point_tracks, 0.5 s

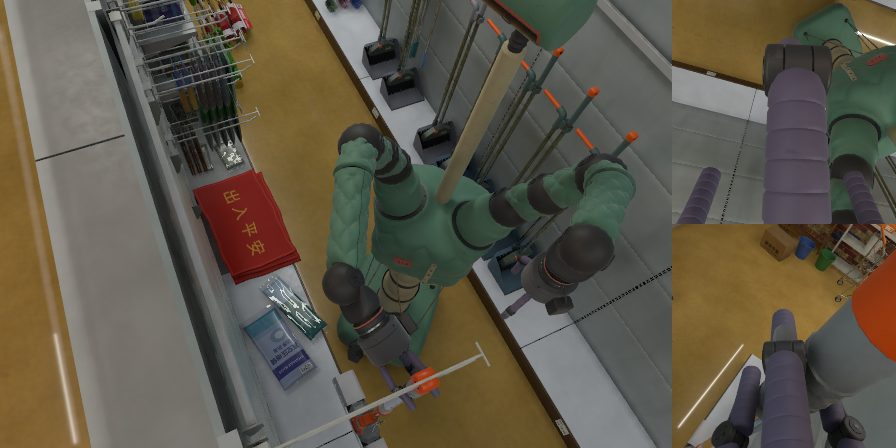R 155 305 871, 58 81 3, -17 16 -97, 44. L 372 149 960, -5 46 89, -93 -34 12, 102. Camera 1564, 5 -46 -89
0: (382.5, 338.4, 0.867)
1: (420.7, 383.6, 0.902)
2: (421.0, 401.1, 0.840)
10: (548.9, 276.2, 0.853)
11: (492.3, 286.7, 0.967)
12: (552.3, 309.1, 0.952)

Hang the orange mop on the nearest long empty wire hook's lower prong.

0: (382.7, 338.5, 0.866)
1: (421.5, 384.7, 0.896)
2: (421.5, 399.8, 0.843)
10: (549.2, 275.9, 0.853)
11: (492.6, 286.6, 0.968)
12: (552.6, 308.9, 0.952)
